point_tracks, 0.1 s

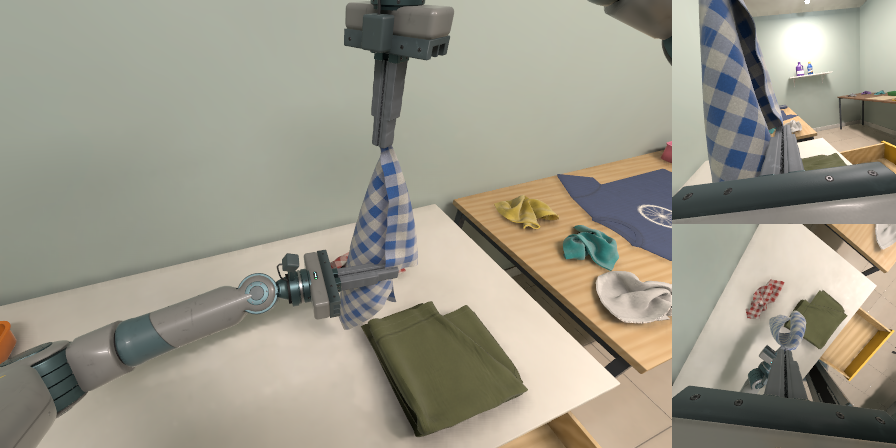R 73 -134 464, 0 77 64, 71 45 -54, 2. L 109 93 603, 97 -14 17, 22 63 -75, 2. Base. Head -5 40. Camera 1543, 0 -76 -64
0: (391.5, 47.4, 0.387)
1: (376.5, 134.2, 0.470)
2: (387.8, 138.3, 0.458)
10: (331.1, 280.0, 0.582)
11: (391.7, 273.7, 0.594)
12: (387.8, 265.5, 0.611)
base: (0.000, 0.000, 0.000)
head: (-0.087, 0.697)

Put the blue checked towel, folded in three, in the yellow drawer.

0: (394.7, 47.2, 0.388)
1: (378.0, 133.9, 0.470)
2: (389.0, 138.2, 0.459)
10: (326.3, 277.8, 0.577)
11: (387.3, 273.8, 0.592)
12: (383.1, 264.9, 0.610)
